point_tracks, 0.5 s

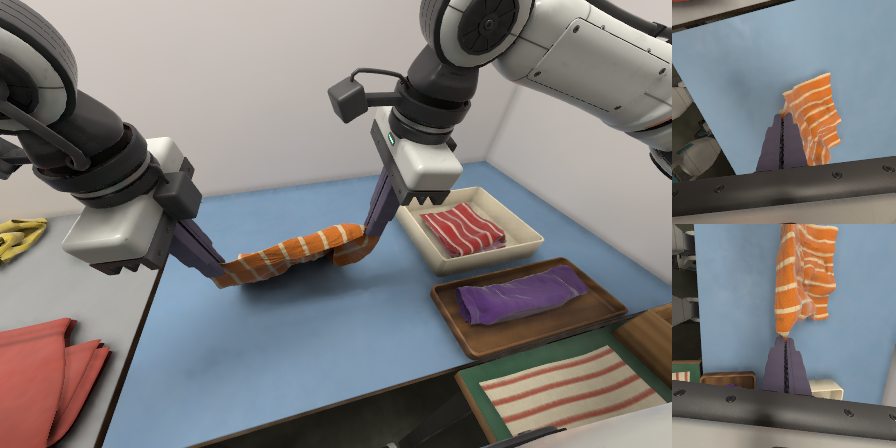R 59 3 377, -15 61 78, -15 -79 59, 2. L -175 59 345, 6 58 81, -11 -80 58, 2. Base. Head -15 42. Camera 437, 0 -74 -67
0: (400.9, 162.8, 0.284)
1: (374.9, 230.6, 0.371)
2: (371.4, 219.3, 0.384)
10: (156.6, 212.7, 0.247)
11: (213.2, 257.8, 0.351)
12: (210.3, 271.9, 0.338)
base: (0.000, 0.000, 0.000)
head: (-0.263, 0.732)

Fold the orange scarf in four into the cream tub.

0: (421.4, 76.5, 0.209)
1: (379.7, 179.6, 0.304)
2: (375.1, 167.9, 0.314)
10: (63.1, 126.4, 0.172)
11: (170.6, 206.6, 0.282)
12: (165.8, 223.9, 0.270)
head: (-0.264, 0.732)
